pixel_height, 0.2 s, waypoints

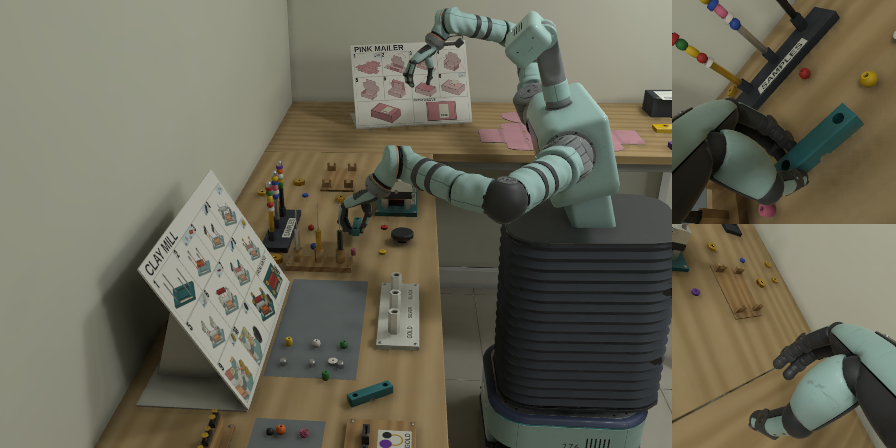R 246 556 2181, 0 100 0, -94 0 -33, 42, tips 13 12 105, 20 67 105, 5 66 106. L 30 746 1541, 0 100 0, 100 0 -9, 12, tips 13 -27 104, 20 -52 105, 6 -52 104. Base. Camera 783, -1 43 90, 100 2 0

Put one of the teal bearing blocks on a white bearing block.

R419081227500500500501t500499500i500501500m500500500 L356213070500517500488t503475488i498514495m498512494 B500500500
